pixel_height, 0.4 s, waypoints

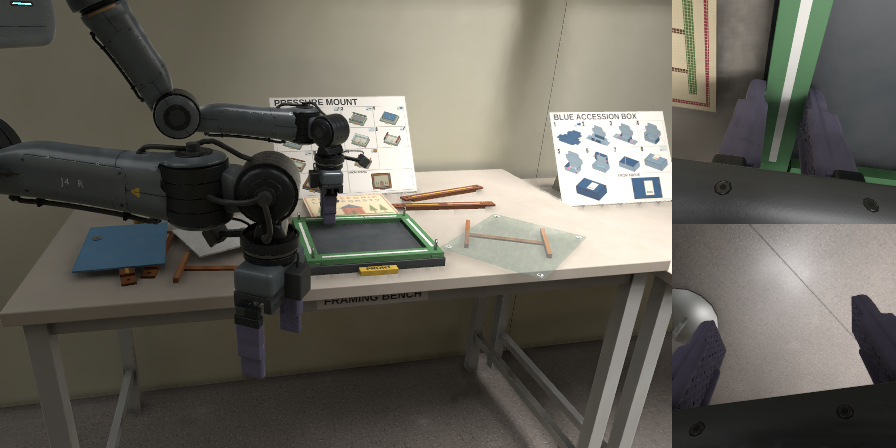R -70 387 560, 1 100 0, 35 0 94, 94. L -8 444 1169, 0 100 1, 20 1 -98, 27. Base. Camera 485, 1 37 93, 100 -3 0

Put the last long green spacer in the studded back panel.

L328216039500500500473
